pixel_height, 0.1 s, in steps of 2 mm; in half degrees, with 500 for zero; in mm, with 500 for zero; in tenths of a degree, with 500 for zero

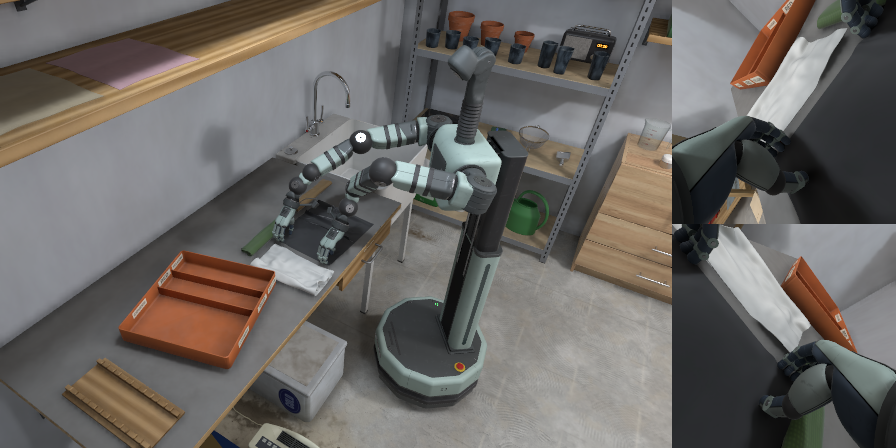R -158 1175 1396, -2 100 -4, -52 -4 -85, 42, tips 13 12 104, 18 66 105, 3 66 105, -10 67 103. L 3 1176 1288, -1 100 -2, 64 2 77, 41, tips 12 -13 104, 18 -66 105, 3 -66 105, -10 -67 102. Base. Camera 2039, 2 62 78, 100 -3 0

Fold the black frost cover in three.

R285236430t500500500i500499500m500500500r500500500 L326255430500500500501t501500500i500501500m500500500r500500500 B500500500
